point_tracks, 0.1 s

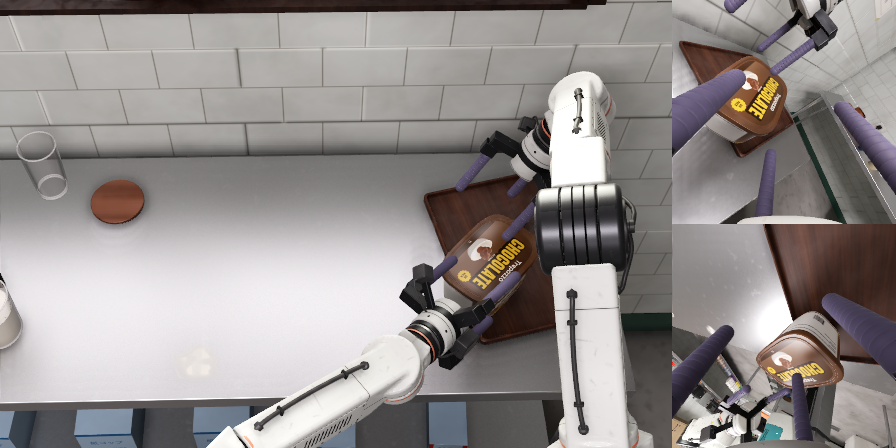R 271 -34 1596, -45 61 66, 62 -32 72, 116. L 234 100 1479, 64 -44 63, 58 -27 -77, 116. Camera 1463, 1 -56 -83
0: (534.4, 157.0, 1.517)
1: (473.0, 215.4, 1.547)
2: (512.4, 191.1, 1.645)
10: (440.0, 324.7, 1.403)
11: (513.9, 276.6, 1.427)
12: (453.6, 295.1, 1.531)

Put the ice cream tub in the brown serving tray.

0: (556.1, 154.5, 1.523)
1: (493.5, 211.8, 1.552)
2: (532.3, 189.8, 1.650)
10: (467.1, 320.1, 1.412)
11: (541.0, 271.4, 1.429)
12: (480.6, 287.7, 1.537)
